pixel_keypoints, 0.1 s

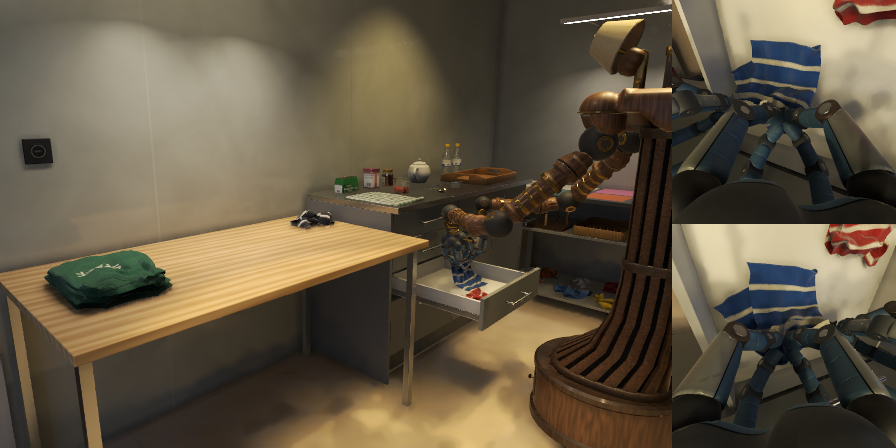R 689 168 2456, -27 96 -5, -96 -27 -5, 10, tips 0 -16 173, 12 -1 171, 1 14 172, -12 -1 171. L 612 186 2379, 25 84 48, 5 48 -87, 6, tips 0 13 173, 11 0 171, -1 -12 172, -9 3 171. Base. Camera 1319, 0 -98 -22

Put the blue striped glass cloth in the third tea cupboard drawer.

R635517504628550507625549507t500519487i474501481m500472478r528501479 L615527504616557510615555504t500480486i474500480m501528479r526498479 B500500500
